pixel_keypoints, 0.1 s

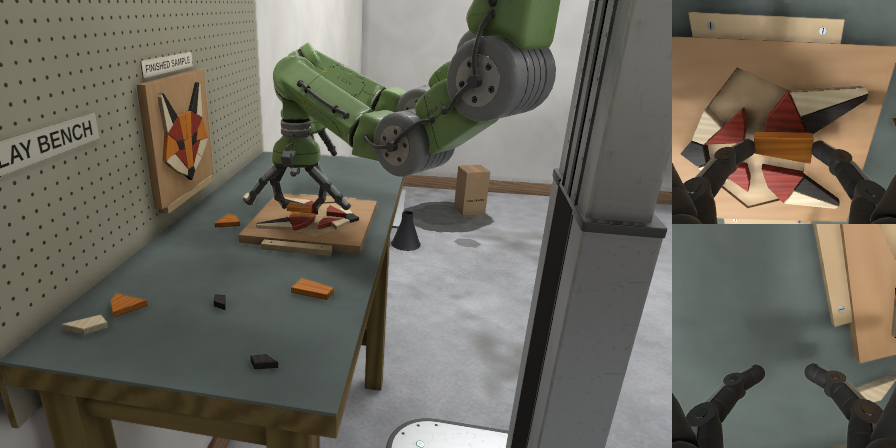R -69 -146 1306, 0 92 39, -45 34 -82, 126, tips 18 -104 128, 18 104 128, -18 26 147, -18 -26 147. L -79 -37 1068, 0 92 38, -98 -8 17, 126, tips 18 98 132, 18 -105 127, -18 -33 147, -18 33 147. Base. Camera 449, 0 -92 -39

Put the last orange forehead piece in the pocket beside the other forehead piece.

R470342512491403504450421521i500500500m500499500r500500500 L464381533433459533499467532t500500500i500500500m500506499r500493499 B500500500
